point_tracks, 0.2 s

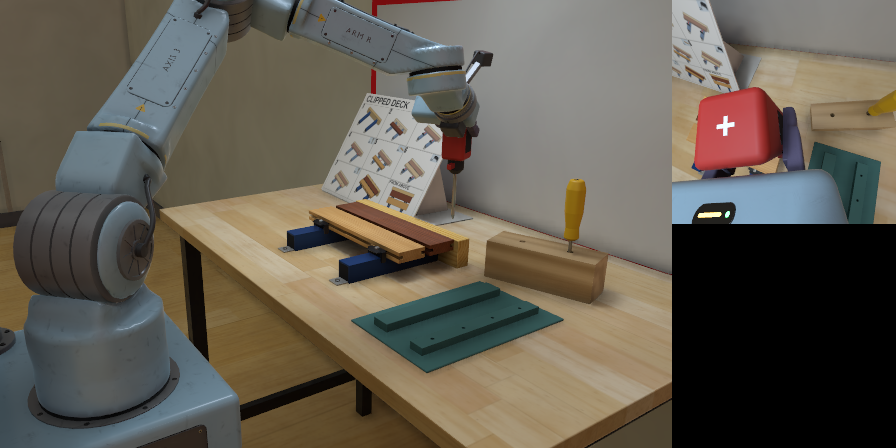R 234 -163 1041, 46 31 83, 84 17 -52, 41. Base. Camera 431, 0 -95 -31
0: (449.2, 94.9, 0.941)
1: (453.2, 127.4, 1.057)
2: (487.0, 130.4, 1.026)
base: (0.000, 0.000, 0.000)

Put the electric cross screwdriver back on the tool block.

0: (477.1, 96.8, 0.943)
1: (483.7, 129.5, 1.055)
2: (512.5, 132.3, 1.026)
